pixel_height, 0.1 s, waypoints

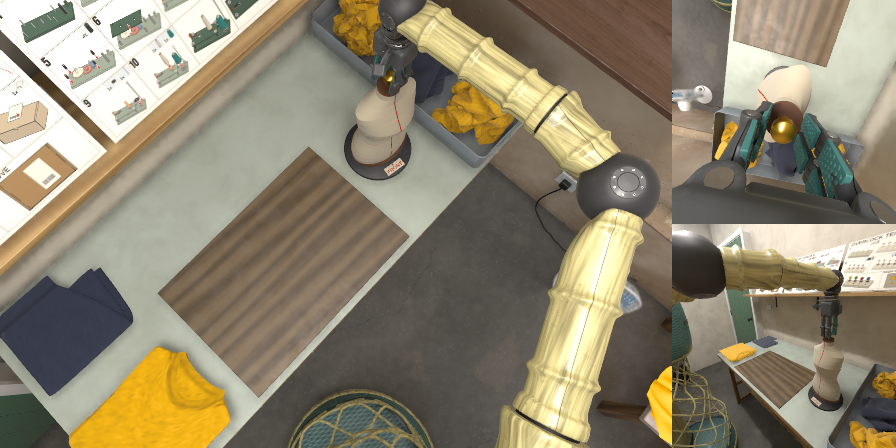R 115 1043 620, 0 100 0, -70 0 71, 41. Base. Camera 1452, -1 97 26, 100 1 0

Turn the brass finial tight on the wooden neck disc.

R389075409500418499500 B500500500
